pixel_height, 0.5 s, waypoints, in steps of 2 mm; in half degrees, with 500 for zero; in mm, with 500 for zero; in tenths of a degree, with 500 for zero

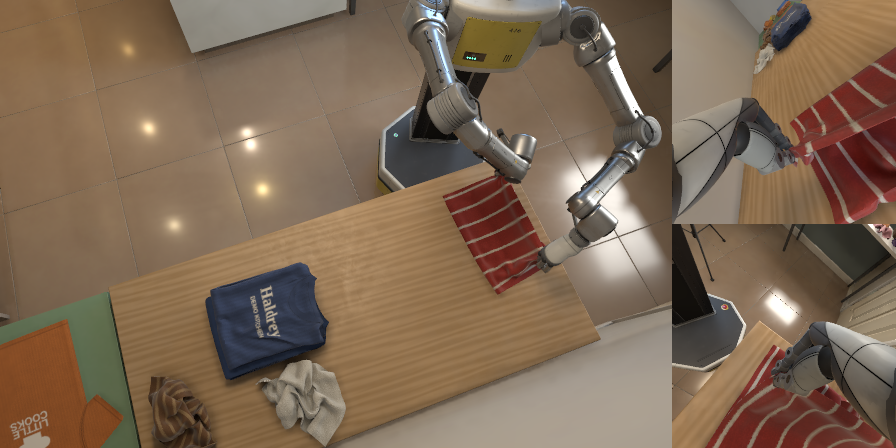R 571 1540 726, -36 93 -12, 86 37 35, 0, tips 17 41 135, 27 51 135, 7 53 137, -11 51 132. L 672 1541 409, 5 99 -13, 87 2 49, 0, tips 17 -40 134, 23 -54 135, 6 -47 133, -11 -51 131. Base. Camera 2459, 0 94 33, 100 0 0

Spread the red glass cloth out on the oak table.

R500172458500500500501t503525490i495488495m499491495r500500500 L542261458500500500501t502478492i499514495m500502499r500499500 B500500500
